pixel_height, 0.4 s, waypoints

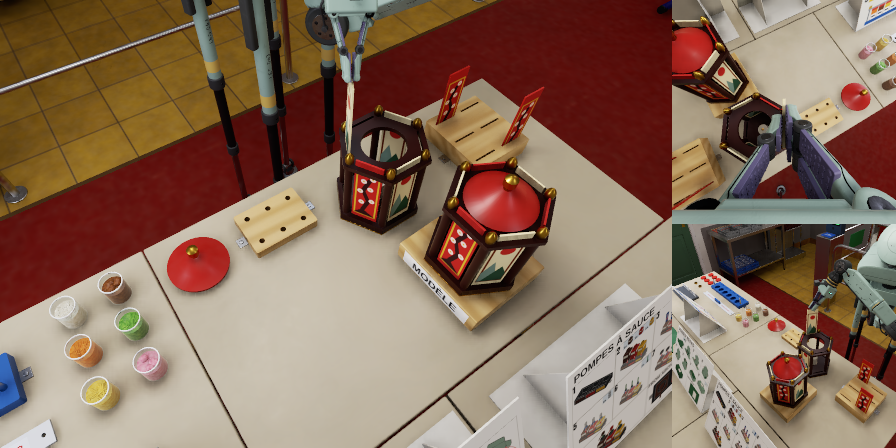R 36 524 666, 4 85 -53, -100 -1 -9, 3. Base. Camera 902, 1 84 55, 100 -2 0

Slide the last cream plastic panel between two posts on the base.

R348112280500500500497 B500500500
